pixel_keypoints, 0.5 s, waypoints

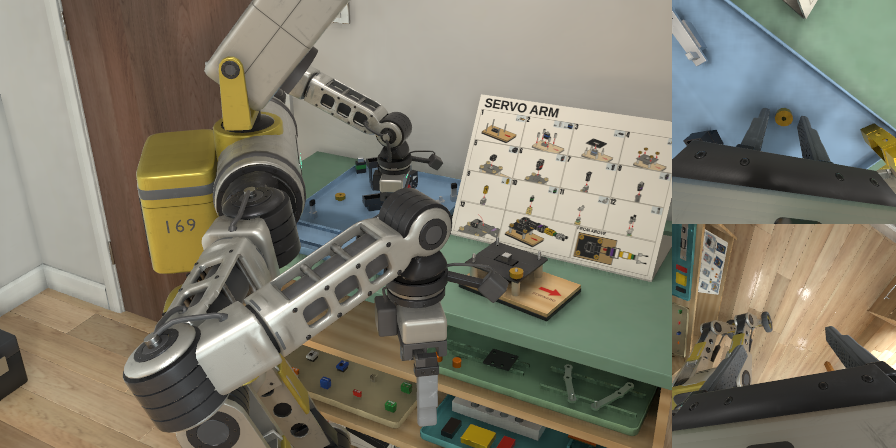R 95 183 991, 6 88 46, 9 46 -88, 110. L 129 -6 1823, 6 88 46, -21 46 -86, 40. Base. Camera 876, -6 -88 -46

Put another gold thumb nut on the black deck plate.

L557425502557511502561491502 B500500500
